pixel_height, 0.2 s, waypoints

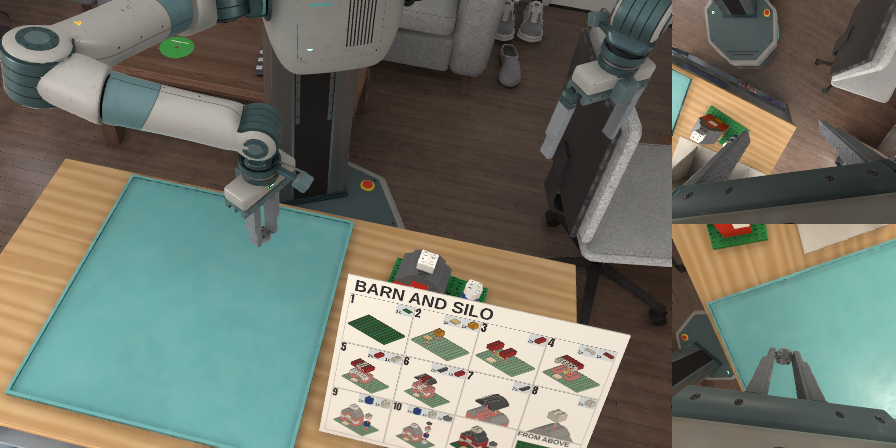R -81 950 715, 0 100 0, -63 0 -78, 31. L 483 776 817, 0 100 0, 92 0 40, 128. Base. Camera 1064, 5 79 61, 100 -6 0

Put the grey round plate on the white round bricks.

R299232127500494500497 L579139288500500500500
